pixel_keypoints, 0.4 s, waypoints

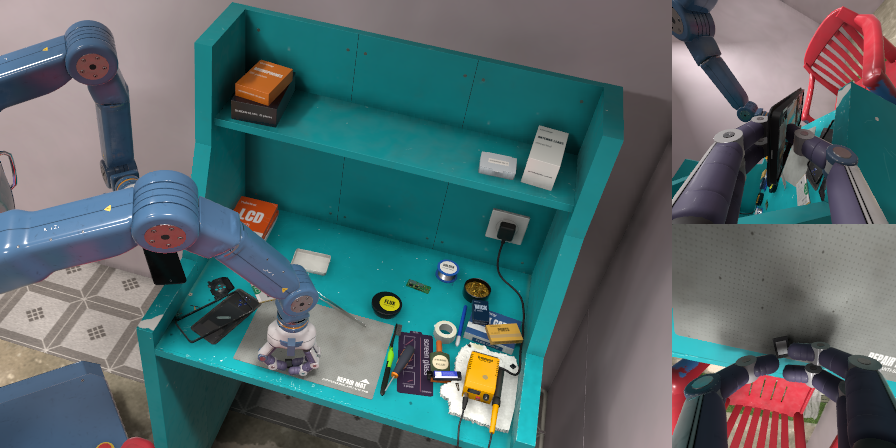R -93 291 1462, -8 74 67, 100 6 6, 5, tips 0 -13 130, 12 12 132, -12 6 130. L -373 24 1508, 50 62 -60, -41 79 47, 0, tips 0 7 145, 12 -6 146, -12 -6 146. Camera 1218, 8 -74 -67

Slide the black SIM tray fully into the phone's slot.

R456644487449702488458702488t500503498i500494498m500499500 L301463500319521500322509500t500482491i500516492m500515493
